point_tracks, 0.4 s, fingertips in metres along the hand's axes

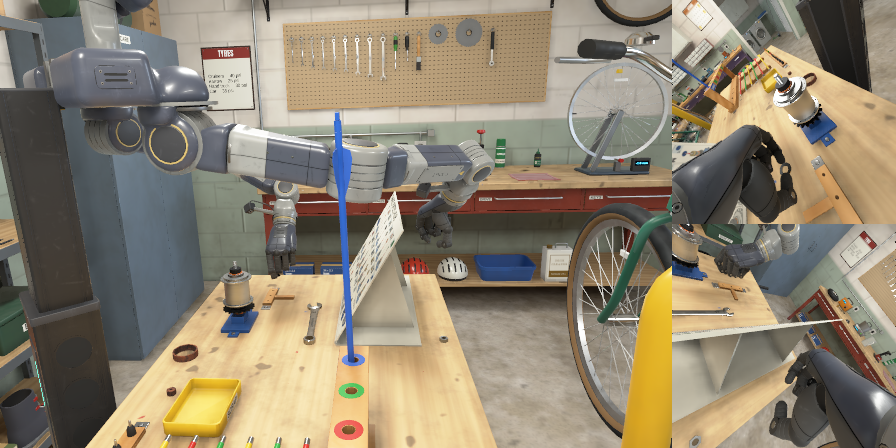R 228 52 1091, 12 94 31, -46 -22 86, 15, tips 17 26 106, 17 68 107, 6 43 74, -10 40 66, -22 39 59. L -154 140 1244, 3 97 25, 9 -26 96, 6, tips 18 -31 107, 18 -61 108, 6 -44 64, -10 -41 58, -21 -41 52. Base. Camera 1393, -3 -97 -26
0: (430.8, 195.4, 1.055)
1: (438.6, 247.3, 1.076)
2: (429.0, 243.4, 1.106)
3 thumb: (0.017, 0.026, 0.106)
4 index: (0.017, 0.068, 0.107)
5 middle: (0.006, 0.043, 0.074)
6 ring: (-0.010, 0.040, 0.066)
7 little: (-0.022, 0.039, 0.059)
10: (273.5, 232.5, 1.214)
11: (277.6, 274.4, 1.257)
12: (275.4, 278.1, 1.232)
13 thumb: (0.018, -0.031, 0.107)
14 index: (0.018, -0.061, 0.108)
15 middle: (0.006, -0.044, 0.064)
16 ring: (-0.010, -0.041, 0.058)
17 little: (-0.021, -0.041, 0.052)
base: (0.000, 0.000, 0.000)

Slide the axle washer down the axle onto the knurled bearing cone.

0: (439.3, 233.2, 1.038)
1: (442.9, 286.6, 1.054)
2: (436.1, 281.0, 1.087)
7 little: (-0.021, 0.039, 0.059)
10: (252.1, 217.2, 1.140)
11: (257.0, 262.8, 1.180)
12: (254.7, 265.5, 1.161)
13 thumb: (0.017, -0.034, 0.105)
14 index: (0.019, -0.055, 0.105)
16 ring: (-0.010, -0.042, 0.057)
17 little: (-0.021, -0.042, 0.052)
